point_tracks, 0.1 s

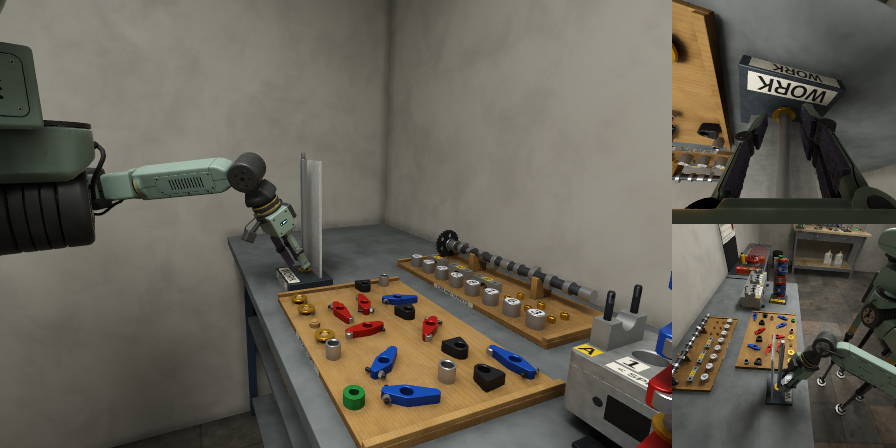R -94 86 870, 39 80 47, -61 -16 78, 42. Base. Camera 327, 0 -98 -21
0: (273.8, 218.7, 0.815)
1: (303.5, 261.3, 0.846)
2: (290.2, 255.2, 0.895)
base: (0.000, 0.000, 0.000)

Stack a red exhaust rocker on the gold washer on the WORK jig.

0: (258.1, 218.9, 0.786)
1: (293.9, 265.3, 0.801)
2: (272.9, 254.7, 0.882)
